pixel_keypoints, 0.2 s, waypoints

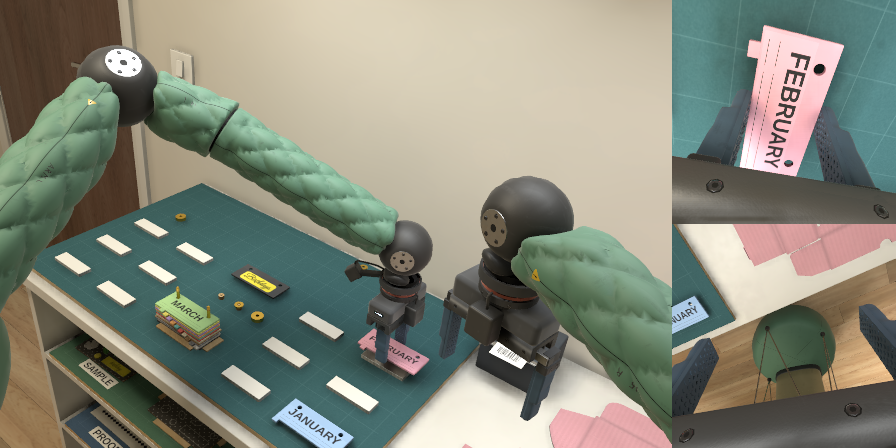R 175 175 736, -6 86 51, 64 43 -64, 110. L 98 217 1127, -6 86 51, 62 -37 69, 49. Camera 1606, 6 -86 -51

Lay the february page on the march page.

R670600499 L552568483555639483535665485
